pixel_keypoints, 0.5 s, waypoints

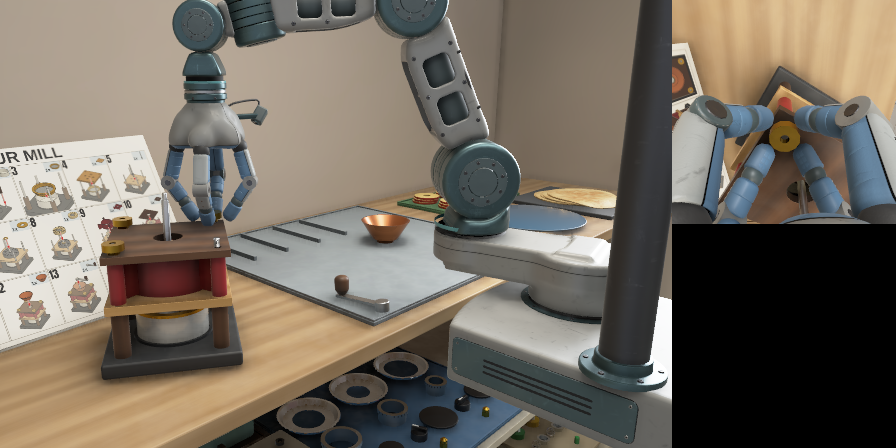R -186 -21 913, 0 97 25, 0 25 -97, 33, tips 0 -26 157, 26 0 158, 0 26 158, -26 0 157. Base. Camera 397, 0 -97 -26

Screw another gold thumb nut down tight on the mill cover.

R371357500366474484385479517t500507500i493500500m500492500r506500500 B500500500
